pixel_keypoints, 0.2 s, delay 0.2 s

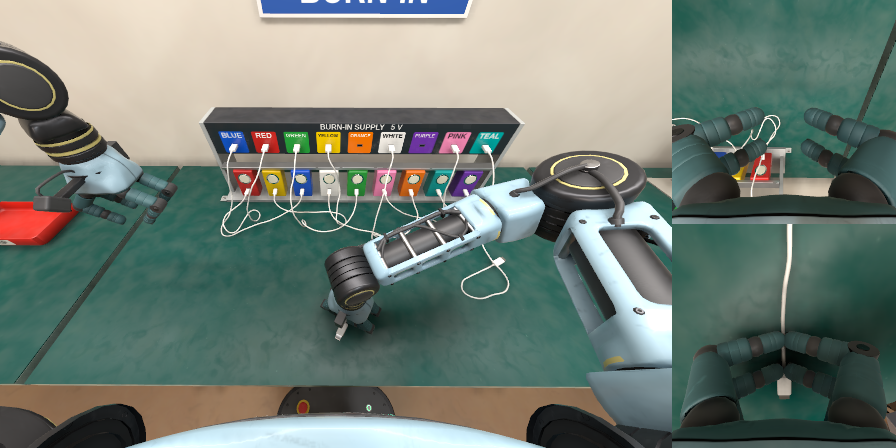R 33 202 511, 5 57 82, 88 36 -30, 0, tips 19 -6 110, 19 7 109, -19 8 109, -19 -8 109. L -345 -12 408, 0 64 77, -100 0 -1, 34, tips 19 25 110, 19 -25 109, -19 -25 109, -19 25 110. Base. Head 0 50. Camera 517, 0 -64 -77

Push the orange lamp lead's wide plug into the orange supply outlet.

R514605493t500505497i500494497m500494497r500506498 L256405500294489500327489500t500500500i500500500m500500500r500500500 B500500500 E500500
